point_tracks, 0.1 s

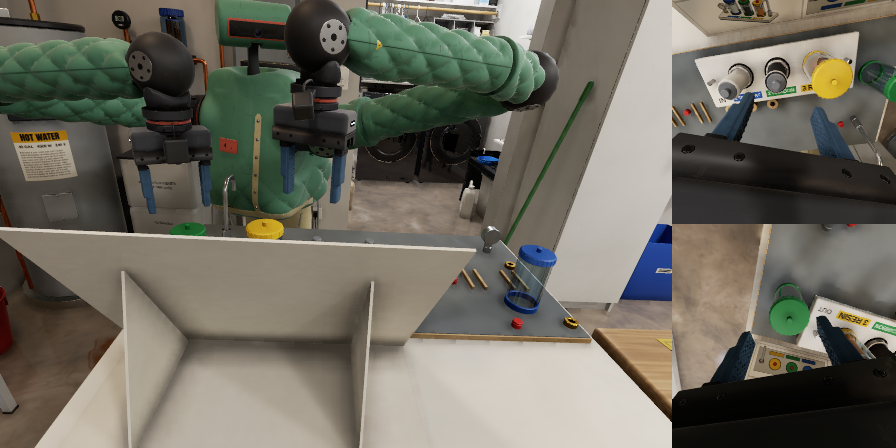R -263 -37 595, -7 90 42, 85 -17 49, 74. L -38 -53 545, -7 90 42, -93 -21 29, 67. Base. Camera 1314, 6 -90 -43
0: (169.2, 128.1, 0.544)
1: (147.4, 204.7, 0.572)
2: (207.5, 197.0, 0.618)
10: (314.3, 107.4, 0.495)
11: (285.1, 183.5, 0.558)
12: (337.1, 193.8, 0.533)
base: (0.000, 0.000, 0.000)

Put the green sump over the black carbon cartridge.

0: (174.5, 134.3, 0.549)
1: (153.1, 210.2, 0.577)
2: (212.3, 201.9, 0.623)
10: (350.9, 109.0, 0.498)
11: (315.8, 186.1, 0.555)
12: (373.8, 192.9, 0.544)
